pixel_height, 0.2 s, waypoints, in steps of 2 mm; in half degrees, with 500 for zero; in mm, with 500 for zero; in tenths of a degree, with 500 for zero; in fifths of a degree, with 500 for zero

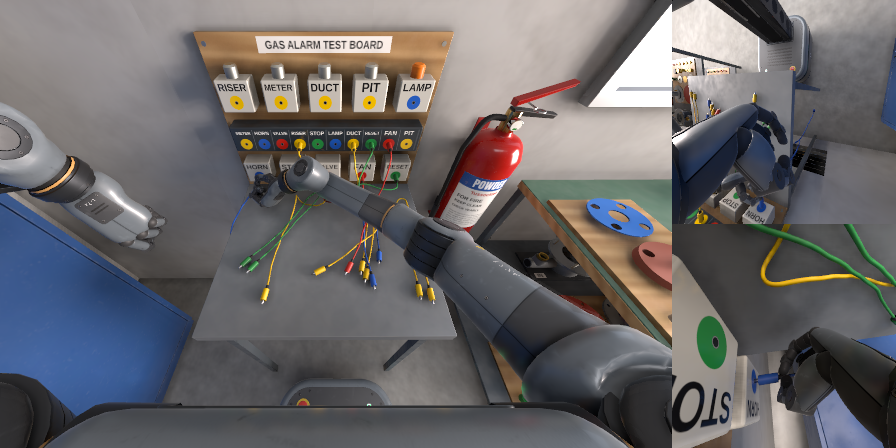R -249 447 537, -83 0 56, -29 85 -43, 0, tips 15 38 108, 24 52 109, 6 44 67, -13 42 59. L -372 327 280, -30 72 62, -63 -64 44, 6, tips 17 -30 107, 25 -63 109, 6 -44 75, -13 -40 67. Base. Head 0 50. Camera 1281, 0 76 65, 100 0 0

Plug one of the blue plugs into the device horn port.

R256182418500501500500t504513492i499487491m500500498r500501499 L142222477500500500501t500500500i500500500m500500501r500500500
